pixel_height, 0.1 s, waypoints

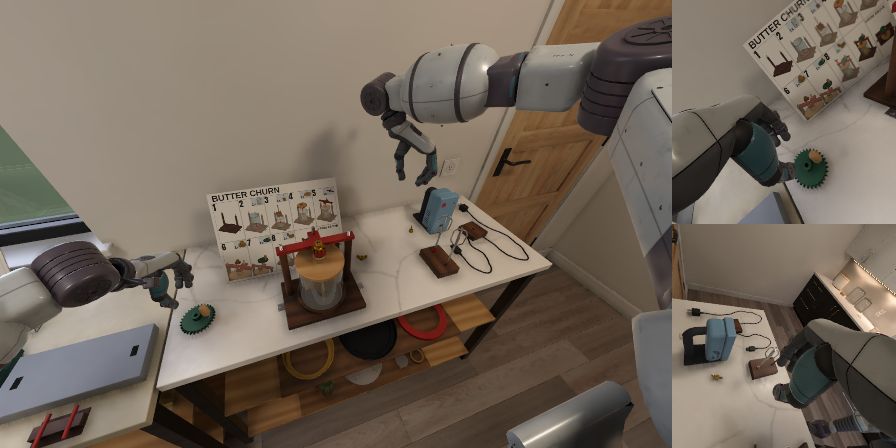R 231 360 663, 0 100 0, 92 0 -40, 32, tips 21 32 153, 34 84 154, 9 84 154. L -413 539 372, 0 100 0, 7 0 -100, 40, tips 21 -28 153, 34 -88 155, 9 -88 154. Base. Head -18 40. Camera 677, 0 64 77, 100 0 0

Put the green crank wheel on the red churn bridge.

R410176317500500500501t500500500i500500500m500500500 L186304078500500500501t500500500i500500500m500500500 B500500500 E501500
